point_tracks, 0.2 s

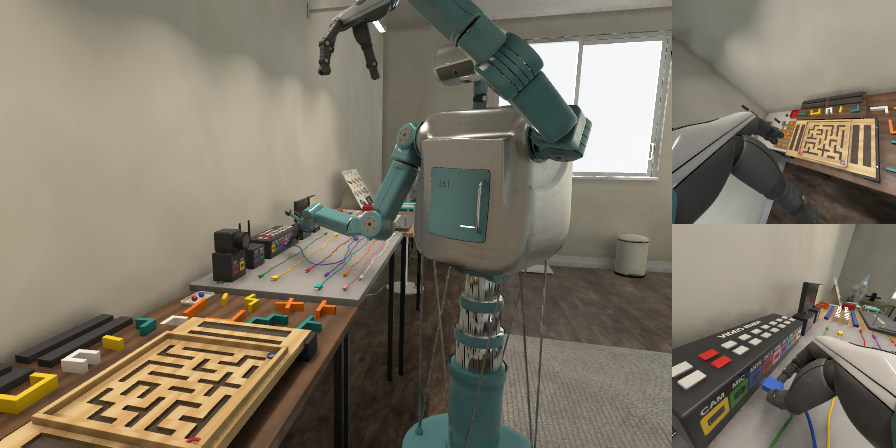R -186 79 1779, -54 79 29, 12 -27 96, 6, tips 18 32 125, 15 62 125, 7 46 62. L 27 -287 823, 1 98 18, 83 -10 55, 96, tips 15 12 123, 21 -106 124, 4 -106 125. Base. Camera 436, 0 -98 -18
0: (304.5, 219.1, 1.745)
1: (288.2, 243.5, 1.767)
2: (289.7, 241.5, 1.792)
3: (0.018, 0.032, 0.125)
4: (0.015, 0.062, 0.125)
5: (0.007, 0.046, 0.062)
10: (349.4, 1.1, 0.801)
11: (373.4, 72.5, 0.855)
12: (323.3, 67.0, 0.791)
13: (0.015, 0.012, 0.123)
14: (0.021, -0.106, 0.124)
15: (0.004, -0.106, 0.125)
base: (0.000, 0.000, 0.000)

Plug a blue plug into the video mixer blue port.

0: (303.1, 218.6, 1.748)
1: (287.0, 242.9, 1.771)
2: (288.2, 241.6, 1.790)
3: (0.018, 0.040, 0.122)
4: (0.016, 0.053, 0.123)
5: (0.007, 0.046, 0.061)
10: (349.3, 1.1, 0.801)
11: (373.4, 72.6, 0.855)
12: (323.2, 67.1, 0.791)
